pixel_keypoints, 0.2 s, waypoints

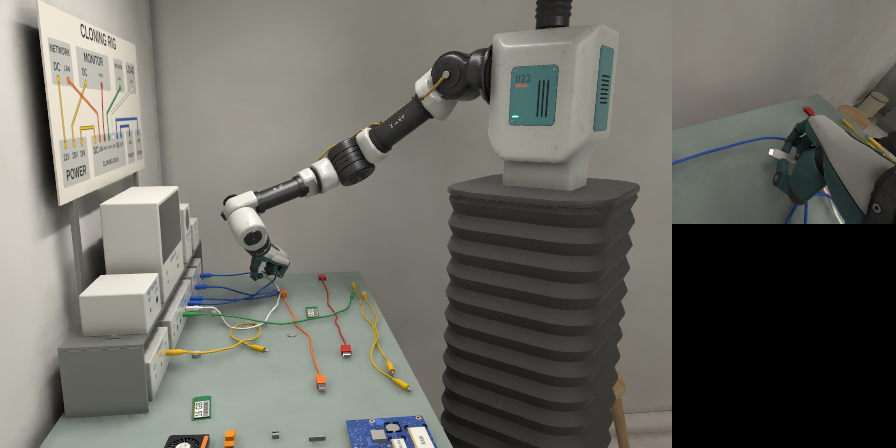R -189 143 1408, -25 83 49, 70 -20 69, 2, tips 18 34 106, 19 57 108, 6 45 63, -10 43 57, -22 42 51. Base. Camera 470, 0 -98 -21

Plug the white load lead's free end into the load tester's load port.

R435524498425582500429579496t500505498i501494497m500500500r500499499l501500500 B500499497
